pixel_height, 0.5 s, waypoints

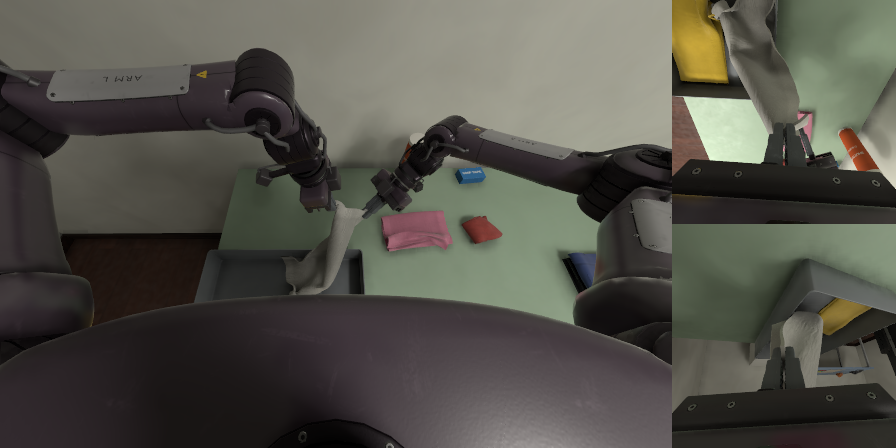R 85 556 328, -64 69 -33, 45 -1 -89, 3. L -13 439 282, 26 96 6, 0 -6 100, 2. Base. Head 0 62. Camera 770, 0 88 47, 100 0 0

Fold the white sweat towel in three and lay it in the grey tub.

R356213240509516482497 L302206331499499505498 B500500500
